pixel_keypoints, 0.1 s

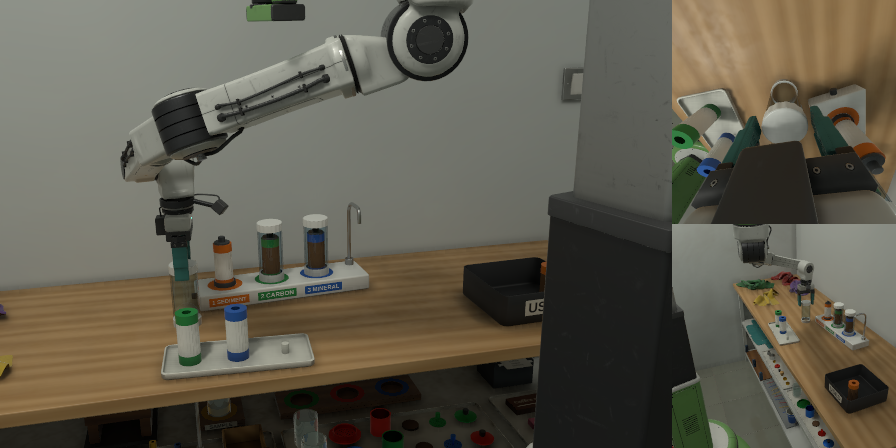R -319 92 1421, 2 96 28, -15 -27 95, 72. Base. Camera 613, -2 -96 -28

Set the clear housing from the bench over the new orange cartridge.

R343494503347588504349564504 B500500500
